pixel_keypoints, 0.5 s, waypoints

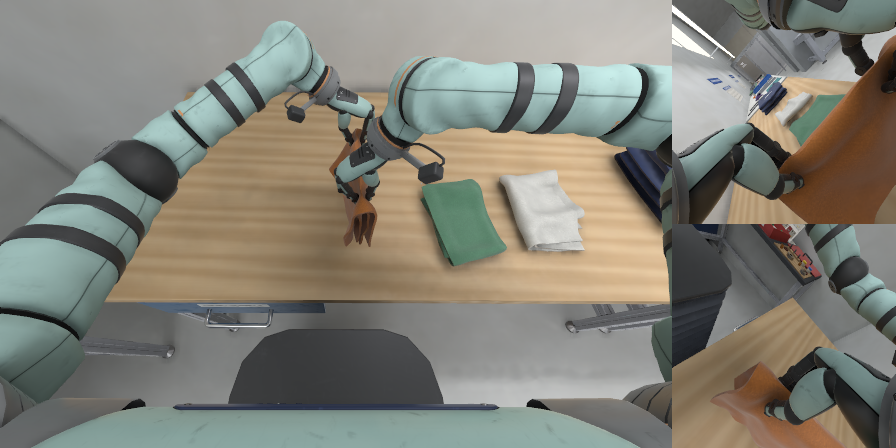R 40 -49 450, 15 49 86, -99 7 14, 8, tips 12 22 105, 18 41 105, 5 43 106. L 50 -179 523, 16 50 85, -99 8 14, 7, tips 14 -24 105, 19 -44 106, 5 -44 106. Base. Head 0 53. Camera 1350, 0 -50 -87

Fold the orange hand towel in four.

R536401534557465511546468517t504526491i498486493m499491495 L535307531544383517553379512t500477492i497515493m500509495 B500500500
